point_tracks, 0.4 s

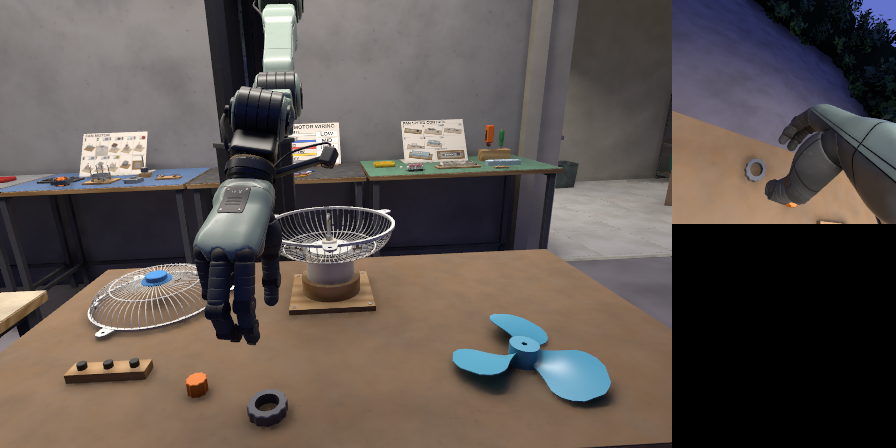R -99 109 499, 7 94 32, -24 33 -91, 64, tips 19 15 149, 31 98 150, 8 97 150, -14 48 79. Base. Camera 390, -4 -96 -29
0: (243.2, 219.6, 0.460)
1: (269.7, 293.1, 0.537)
2: (241.6, 328.4, 0.461)
3: (0.019, 0.015, 0.149)
4: (0.031, 0.098, 0.150)
5: (0.008, 0.097, 0.150)
6: (-0.014, 0.048, 0.079)
base: (0.000, 0.000, 0.000)

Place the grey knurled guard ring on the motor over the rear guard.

0: (246.2, 224.2, 0.452)
1: (268.9, 300.6, 0.527)
2: (241.5, 335.7, 0.449)
5: (0.008, 0.098, 0.150)
6: (-0.014, 0.048, 0.080)
